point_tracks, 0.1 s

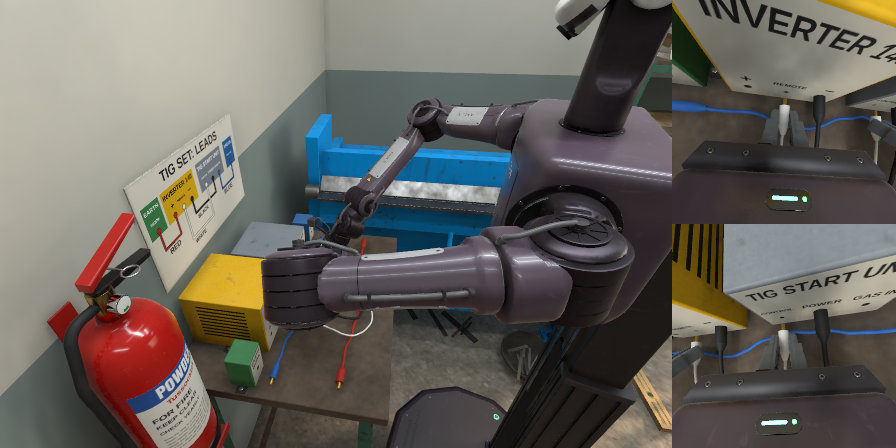R -85 150 1035, -59 70 40, 17 -38 91, 13. L -112 245 898, -53 53 66, 17 -70 70, 13. Base. Camera 756, -1 -82 -57
0: (329.9, 245.7, 0.986)
1: (305.4, 275.3, 1.020)
2: (308.1, 269.7, 1.050)
10: (314.8, 298.9, 0.819)
11: (293.8, 310.8, 0.910)
12: (290.6, 322.1, 0.887)
base: (0.000, 0.000, 0.000)

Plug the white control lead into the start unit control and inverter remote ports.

0: (328.5, 245.3, 0.987)
1: (304.8, 274.1, 1.026)
2: (306.4, 270.7, 1.044)
10: (312.7, 297.3, 0.819)
11: (291.8, 312.1, 0.906)
12: (289.9, 318.9, 0.891)
